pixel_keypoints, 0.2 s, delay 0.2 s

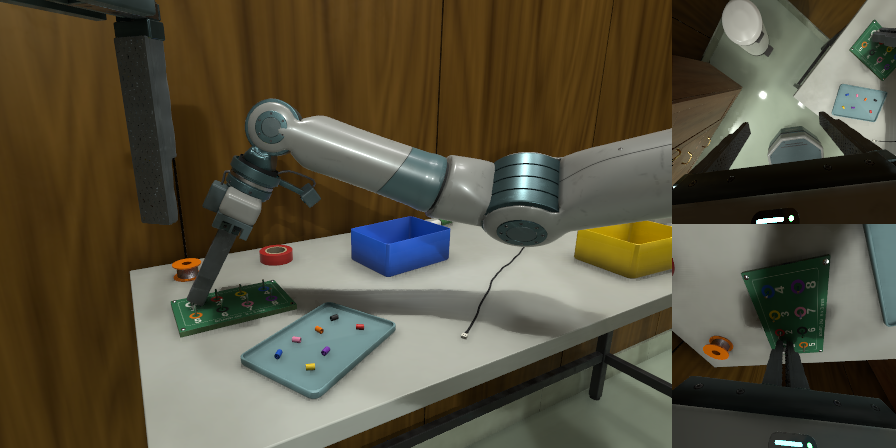R -197 99 614, -45 87 17, 15 27 -95, 6. L -145 6 233, 2 96 28, 31 -27 91, 128. Camera 287, -2 -96 -28

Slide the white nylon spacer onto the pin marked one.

R373484488363598497361607505 L184153496326469498104600497
